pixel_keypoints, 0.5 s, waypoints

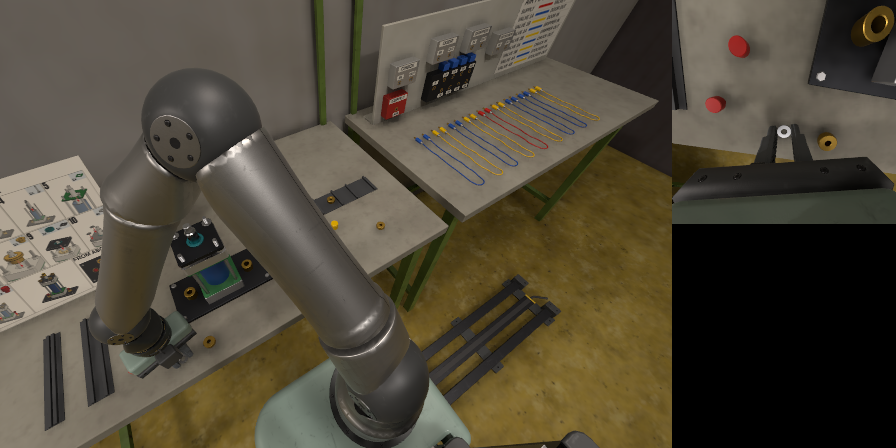R -331 284 626, 0 63 78, 68 -57 46, 19. Base. Camera 678, 0 -63 -78

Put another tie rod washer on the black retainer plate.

R301641398326684415342666412 B500500500
